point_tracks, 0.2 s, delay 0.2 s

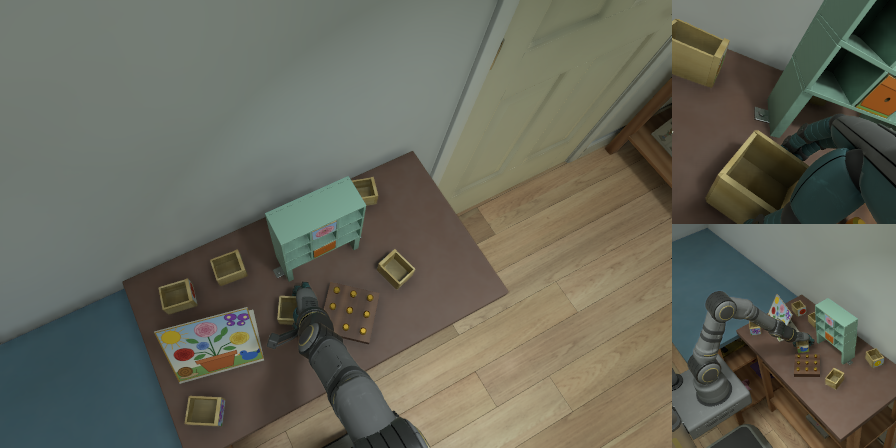R -85 186 1084, -27 38 89, 5 -91 41, 57, tips 13 4 105, 20 73 106, 5 73 106. Base. Camera 1098, 2 -41 -91
0: (308.5, 294.5, 0.978)
1: (294.7, 325.8, 1.069)
2: (297.6, 291.2, 1.100)
3: (0.013, 0.004, 0.105)
4: (0.020, 0.073, 0.106)
5: (0.005, 0.073, 0.106)
base: (0.000, 0.000, 0.000)

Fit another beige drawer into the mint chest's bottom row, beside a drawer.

0: (310.9, 294.7, 0.979)
1: (295.2, 326.8, 1.068)
2: (298.3, 290.3, 1.101)
3: (0.013, 0.002, 0.105)
4: (0.020, 0.076, 0.106)
5: (0.005, 0.076, 0.106)
